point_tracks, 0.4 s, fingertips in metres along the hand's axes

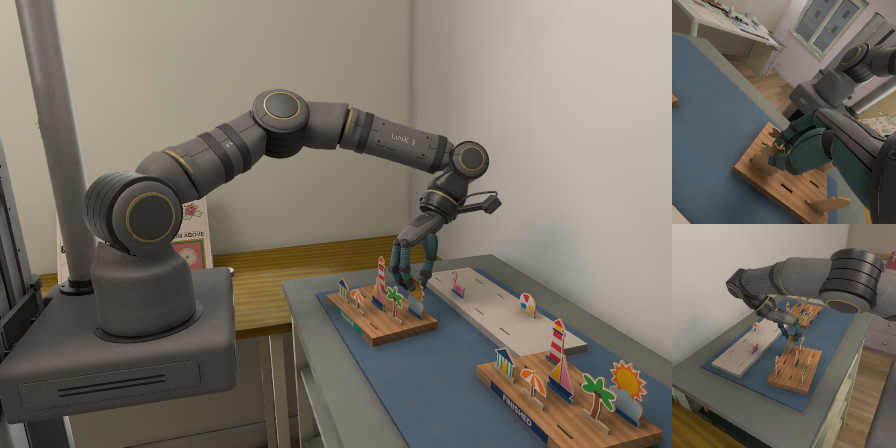R 127 94 790, 2 100 9, -91 6 -40, 9, tips 13 29 105, 18 50 105, 4 51 105. Base. Camera 396, -4 -96 -28
0: (414.4, 206.6, 0.779)
1: (422.6, 281.0, 0.796)
2: (407.0, 282.9, 0.784)
3 thumb: (0.013, 0.029, 0.105)
4 index: (0.018, 0.050, 0.105)
5 middle: (0.004, 0.051, 0.105)
base: (0.000, 0.000, 0.000)

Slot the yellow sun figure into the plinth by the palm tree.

0: (414.3, 201.3, 0.776)
1: (423.5, 275.9, 0.794)
2: (405.7, 278.0, 0.781)
3 thumb: (0.013, 0.027, 0.105)
4 index: (0.017, 0.053, 0.105)
5 middle: (0.004, 0.052, 0.105)
